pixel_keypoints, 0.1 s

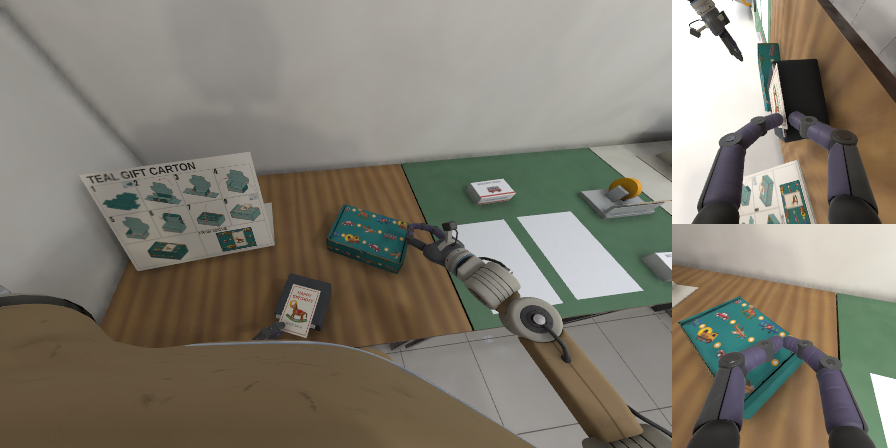R 216 10 620, -33 -45 83, 93 -30 21, 0, tips 0 -8 145, 0 5 146. L -132 248 534, 68 -41 60, -18 70 69, 5, tips 0 13 144, 0 -8 143. Base. Head 14 55. Camera 656, 0 -57 -82

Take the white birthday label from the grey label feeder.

R608540500t500502499i500497498 L396713500444657504444649495t500500501i500500501 B500500500
